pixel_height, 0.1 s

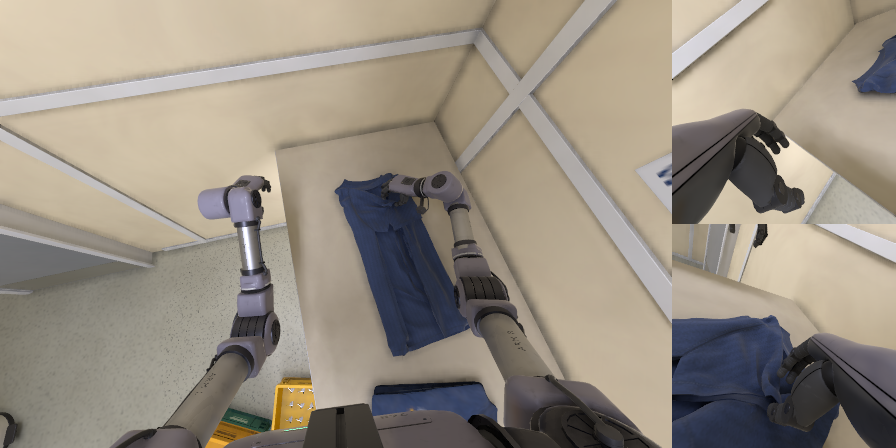R 208 756 392, -9 100 1, -79 -7 61, 36, tips 15 21 125, 23 72 125, 5 73 125, -13 72 122, -34 74 109. L -244 669 350, 1 100 5, -16 5 -99, 58, tips 15 -10 124, 24 -83 125, 5 -83 125, -14 -83 122, -36 -84 110. Base. Camera 802, 0 93 36, 100 0 0

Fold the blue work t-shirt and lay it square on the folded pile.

R390199046500500500507t500496500i500504500m500503500r500504500l499503500 L262198133500500500501t500500500i500500500m500499501r500499500l500500500
